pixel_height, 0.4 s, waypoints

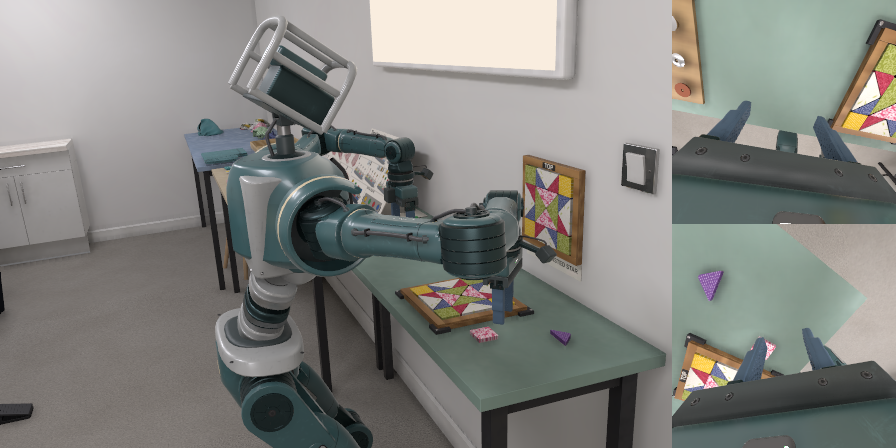R 281 531 1088, 0 100 0, -49 0 -87, 51. L 141 502 1568, 0 100 0, 28 0 -96, 88. Base. Camera 628, -2 29 96, 100 8 0

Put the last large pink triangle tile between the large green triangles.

R502310096 L402227126500500500500 B500500500
